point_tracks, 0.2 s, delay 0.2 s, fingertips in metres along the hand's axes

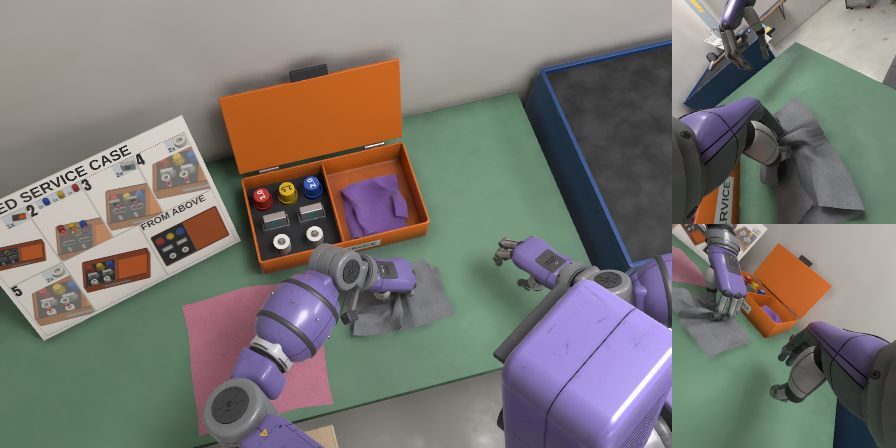R 326 86 1284, -13 22 97, -62 -78 9, 40, tips 15 19 124, 24 74 125, 6 74 126, -10 40 66. L 110 140 1340, 3 41 91, -97 24 -7, 0, tips 16 -43 123, 21 -57 125, 4 -56 125, -13 -52 122. Base. Camera 1300, -3 -41 -91
0: (538.9, 258.7, 1.168)
1: (522.4, 282.5, 1.281)
2: (501.4, 256.9, 1.287)
3 thumb: (0.015, 0.019, 0.124)
4 index: (0.024, 0.074, 0.125)
5 middle: (0.006, 0.074, 0.126)
6 ring: (-0.010, 0.040, 0.066)
10: (395.1, 274.1, 1.231)
11: (387.1, 296.9, 1.340)
12: (397.1, 294.3, 1.341)
13 thumb: (0.016, -0.043, 0.123)
14 index: (0.021, -0.057, 0.125)
15 middle: (0.004, -0.056, 0.125)
16 ring: (-0.013, -0.052, 0.122)
base: (0.000, 0.000, 0.000)

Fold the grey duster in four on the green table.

0: (538.8, 258.6, 1.168)
1: (522.4, 282.6, 1.281)
2: (501.3, 256.8, 1.287)
5 middle: (0.006, 0.075, 0.125)
6 ring: (-0.010, 0.040, 0.065)
10: (395.6, 271.7, 1.220)
11: (387.5, 294.9, 1.328)
12: (397.6, 292.4, 1.330)
13 thumb: (0.017, -0.052, 0.119)
14 index: (0.020, -0.048, 0.122)
15 middle: (0.004, -0.053, 0.123)
